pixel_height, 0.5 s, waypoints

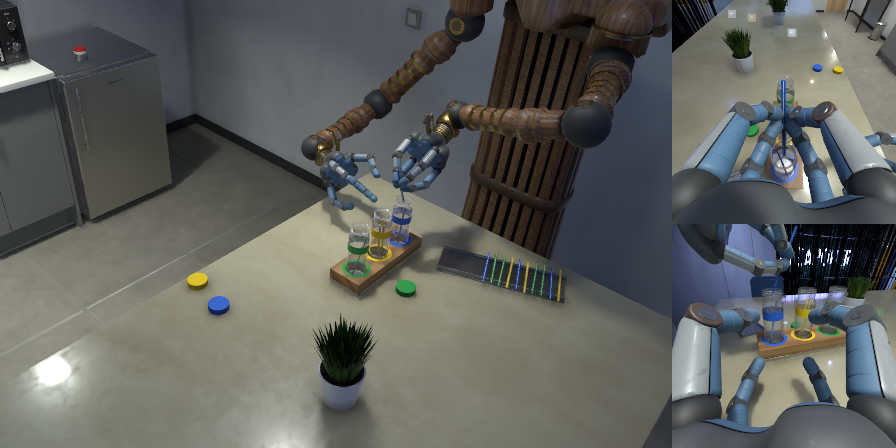R 135 994 1567, 53 0 -85, -60 70 -38, 97, tips 0 -58 179, 59 0 179, 0 58 179, -59 -1 179. L 224 880 1431, -59 39 -71, -72 -65 24, 8, tips 0 14 177, 14 0 177, 1 -14 177, -13 1 176. Base. Camera 1123, 3 58 81, 100 -6 0

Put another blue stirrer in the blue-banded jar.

R361188129500500500501t500499499i500501499m500501500r500500500 L401189213500500500503t500502500i502500500m500498500r499500500 B500500500
